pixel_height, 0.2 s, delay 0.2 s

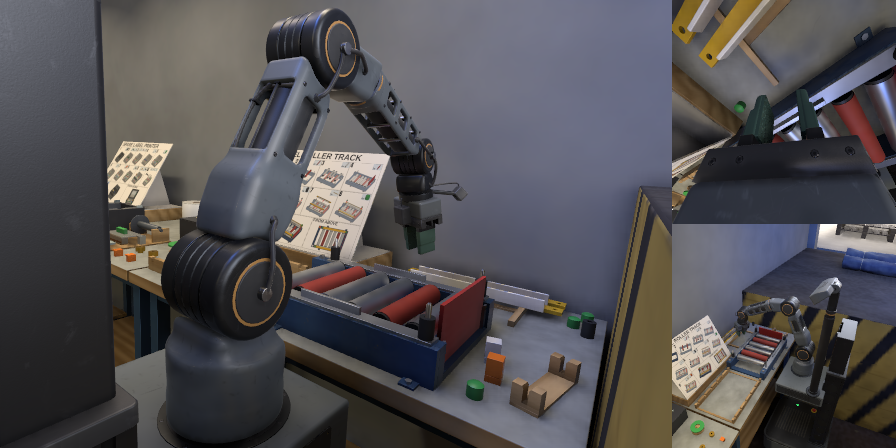R 191 173 821, 20 98 10, 42 1 -91, 31. Base. Camera 299, 1 17 99, 100 -6 0

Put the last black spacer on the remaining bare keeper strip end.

R480260109500572492500 B500500500
